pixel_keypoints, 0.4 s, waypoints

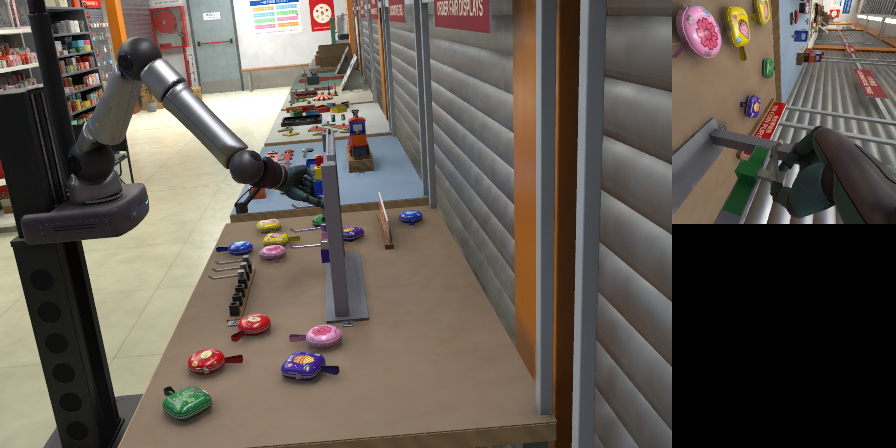R -34 -53 1653, 85 49 18, -1 -33 94, 4, tips 15 33 124, 16 59 125, 6 45 63, -10 43 56, -22 41 51. Base. Camera 617, -9 -95 -30

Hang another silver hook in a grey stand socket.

R444438502485475504485472500t502512497i502487495m500500500r500500500l501500501 B501500500
